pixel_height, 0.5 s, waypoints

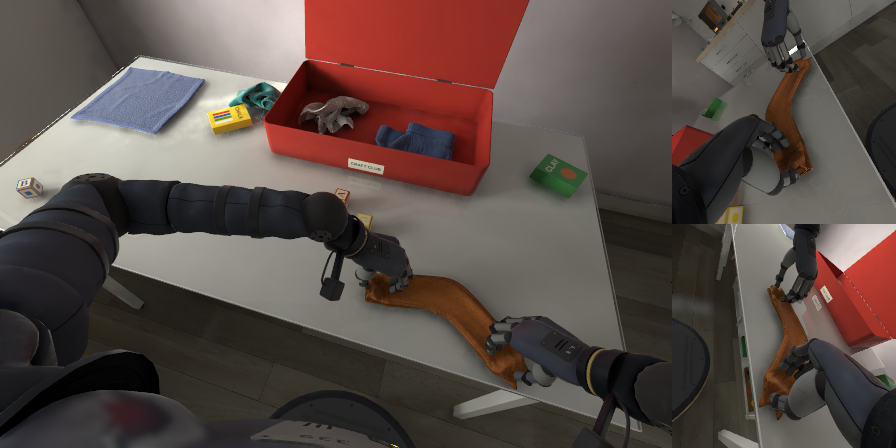R 287 571 118, 0 100 0, -56 0 83, 35, tips 15 22 124, 21 73 125, 4 71 125, -13 73 122, -29 73 110. L 85 571 256, 0 100 0, -100 0 5, 35, tips 15 -22 124, 21 -73 125, 4 -72 126, -13 -71 122, -28 -72 110. Base. Head 15 55. Camera 600, 0 82 57, 100 0 0

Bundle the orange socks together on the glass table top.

R511364030500500500505t500497500i500502500m500503500r500502500l501503499 L376283030500500500505t499503500i500498500m500498500r500495500l500496499 B500500500
